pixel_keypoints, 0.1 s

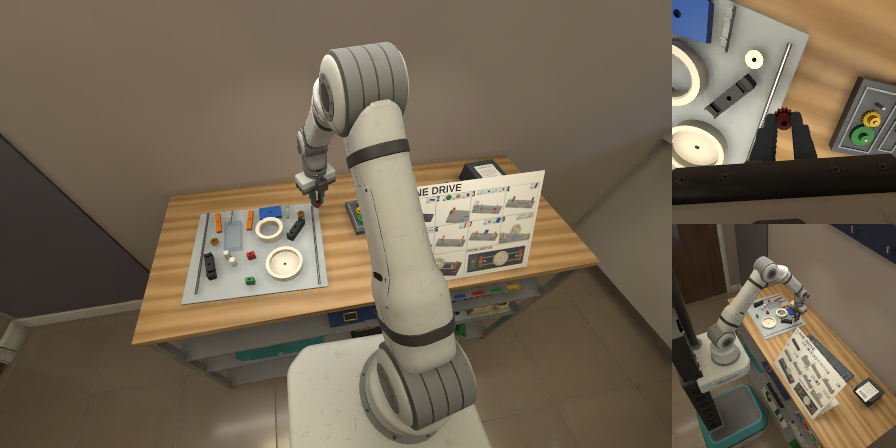R -60 -73 884, -1 62 78, 84 -43 35, 15. Base. Head -9 52. Camera 763, 0 -62 -78

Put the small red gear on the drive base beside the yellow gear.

R497413519495458521501455514 B500500500 E499500
